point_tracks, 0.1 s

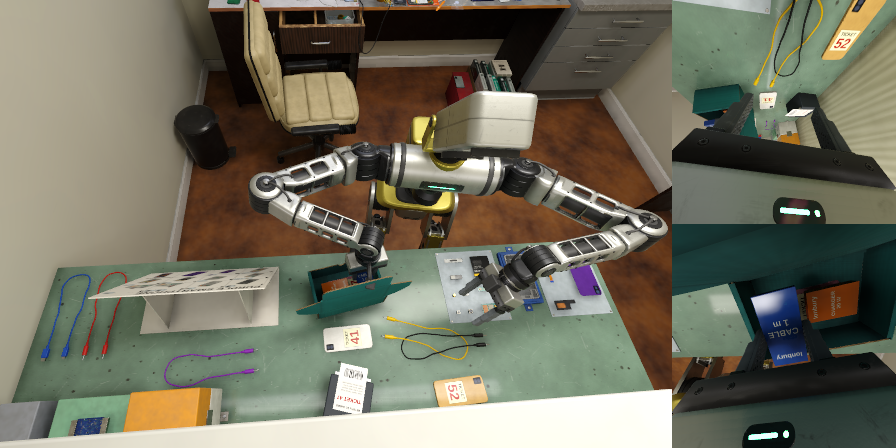R 84 151 990, -1 52 85, -97 21 -14, 49. L 360 220 870, -55 64 53, 10 69 -72, 82. Base. Camera 1056, 3 -46 -89
0: (366.1, 255.6, 0.888)
1: (373.2, 270.1, 0.995)
2: (351.7, 275.5, 0.985)
10: (507.2, 280.8, 0.806)
11: (477.6, 322.5, 0.833)
12: (462.5, 289.4, 0.907)
base: (0.000, 0.000, 0.000)

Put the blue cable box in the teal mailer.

0: (365.1, 259.4, 0.909)
1: (371.7, 273.3, 1.016)
2: (351.5, 278.3, 1.007)
10: (507.2, 280.8, 0.806)
11: (477.7, 322.5, 0.834)
12: (462.5, 289.4, 0.907)
